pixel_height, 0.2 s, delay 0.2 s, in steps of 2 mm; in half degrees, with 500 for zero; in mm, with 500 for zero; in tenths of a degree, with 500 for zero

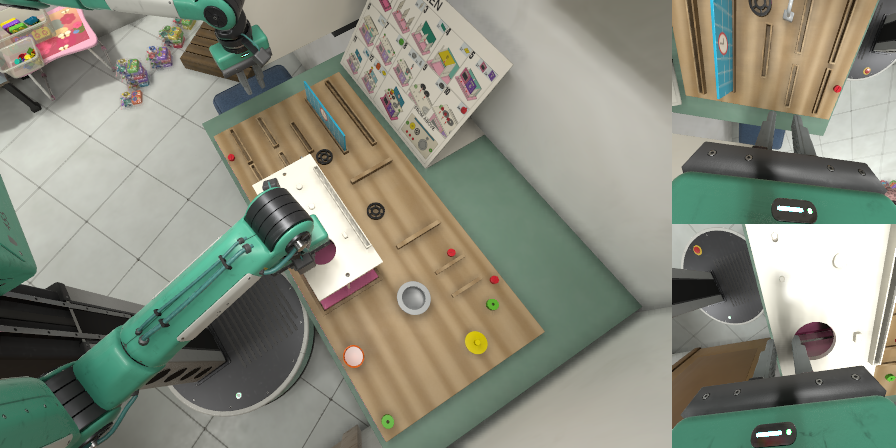R -100 655 174, 0 100 0, 86 0 52, 22. L -224 643 588, 0 100 0, -85 0 -52, 23. Base. Camera 1620, -5 93 35, 100 6 0

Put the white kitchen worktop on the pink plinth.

R302260479500500500479 L253084488 B500500500
